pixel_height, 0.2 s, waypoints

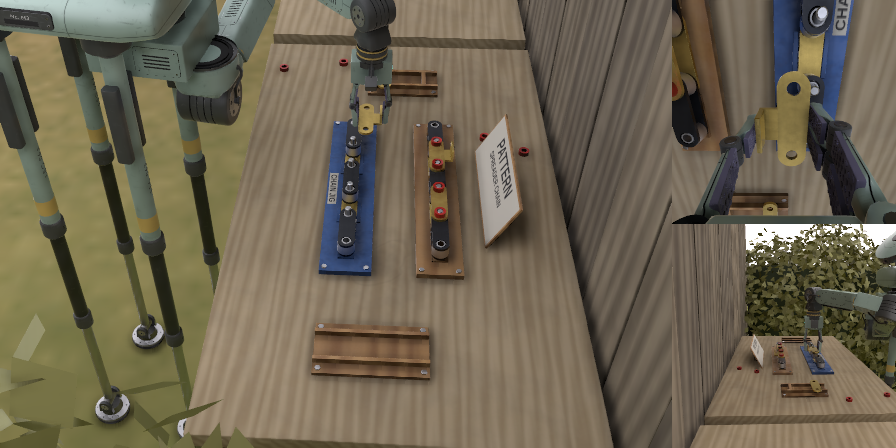R 69 1024 1445, 0 100 1, -100 0 6, 49. Base. Camera 1125, 0 68 73, 100 1 0

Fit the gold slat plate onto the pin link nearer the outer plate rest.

R360127099499500500488 B500500500
